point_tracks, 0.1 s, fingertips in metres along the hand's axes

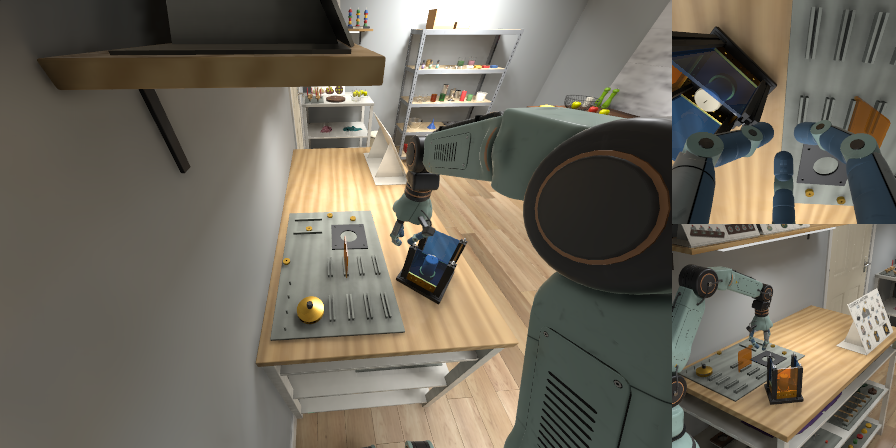R 191 40 631, 0 73 68, -92 -26 28, 22, tips 0 -19 147, 16 10 147, -17 9 147. Base. Head -5 41. Camera 657, 0 -75 -66
0: (412.8, 203.5, 0.549)
1: (410.3, 239.2, 0.625)
2: (395.3, 235.0, 0.637)
3 thumb: (0.000, -0.019, 0.147)
4 index: (0.016, 0.010, 0.147)
5 middle: (-0.017, 0.009, 0.147)
base: (0.000, 0.000, 0.000)
head: (-0.079, 0.722)

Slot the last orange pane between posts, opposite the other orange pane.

0: (397.3, 201.8, 0.562)
1: (396.9, 235.6, 0.642)
2: (382.2, 235.0, 0.644)
